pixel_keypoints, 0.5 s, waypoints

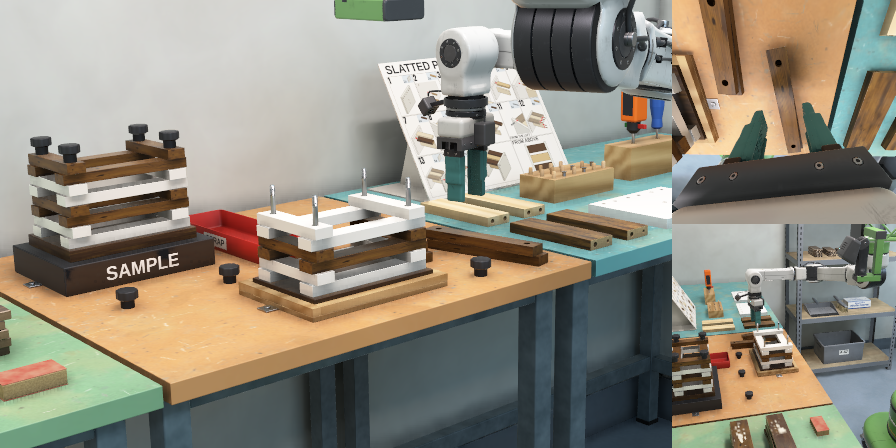R 211 -54 1811, 3 97 23, 65 -20 74, 48. Base. Camera 1280, -3 -97 -23

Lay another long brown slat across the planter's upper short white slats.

R629403509618517510641505509 B500500500
